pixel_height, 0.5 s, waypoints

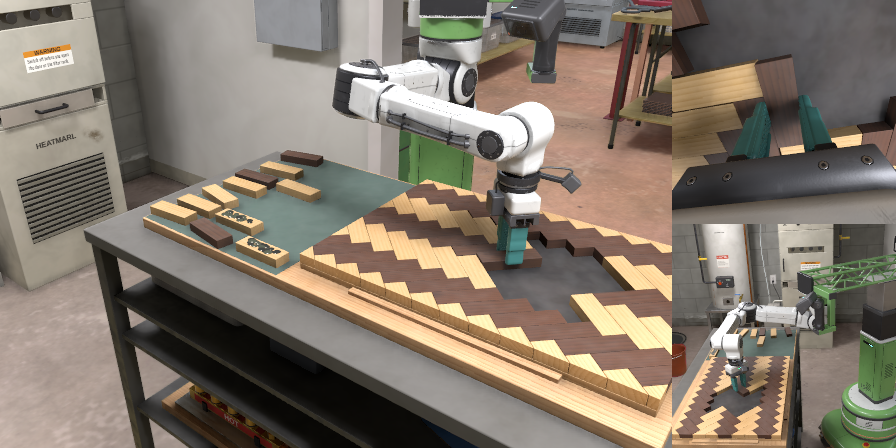R 295 550 971, 1 100 0, 10 0 -99, 34. Base. Camera 618, -1 45 89, 100 2 0

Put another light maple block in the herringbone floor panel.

R506246073500501500512 B500500500
